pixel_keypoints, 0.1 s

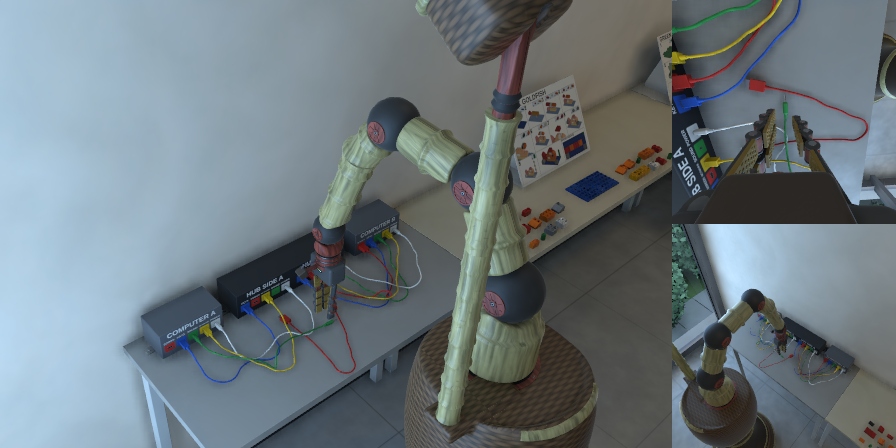R -26 230 1933, -3 79 61, 59 51 -63, 27. Base. Camera 1423, 3 -79 -61

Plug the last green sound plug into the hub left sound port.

R490577501484619501494633501 B500500500
